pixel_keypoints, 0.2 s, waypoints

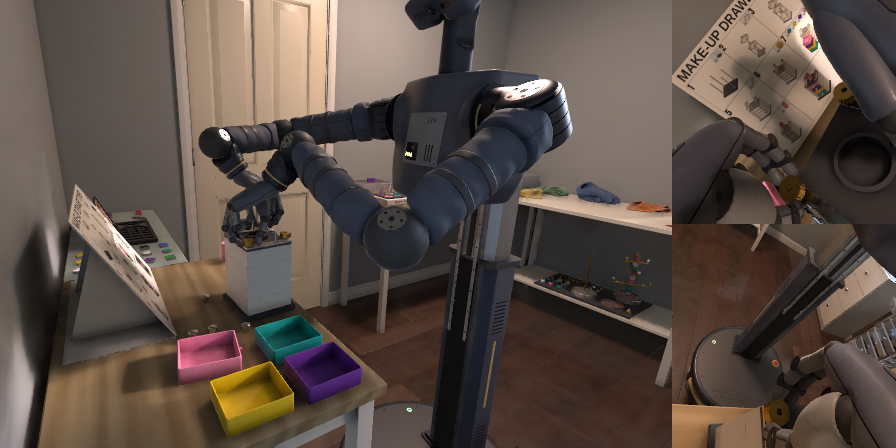R -185 -5 938, -3 97 26, 99 0 12, 21, tips 16 29 124, 23 65 125, 6 65 125, -10 41 65, -21 39 59. L -188 33 796, -4 96 27, 99 1 12, 21, tips 14 -28 124, 24 -64 126, 6 -64 125, -10 -40 66, -21 -39 59. Base. Camera 437, 3 -96 -26

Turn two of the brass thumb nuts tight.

R425425500422496502432496500t500510497i499497499m500498500r500500497l501500497 L411439502418521500407521503t502490498i499504499m500502499r500500498l501500497 B500500500
